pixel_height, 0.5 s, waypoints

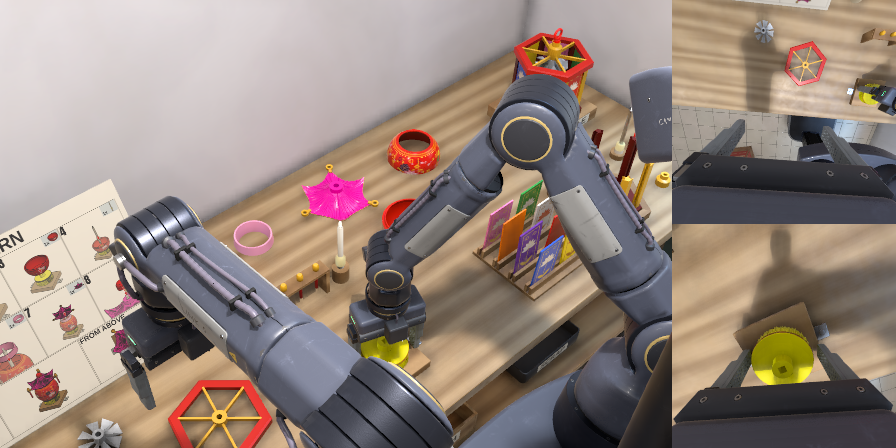R 70 1123 795, 0 100 1, 93 0 36, 94. L -178 820 554, 0 100 0, 77 0 64, 110. Base. Camera 1160, -1 72 69, 100 1 0

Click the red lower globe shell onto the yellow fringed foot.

R386331075499500500460 L190368341500500500500 B500500500
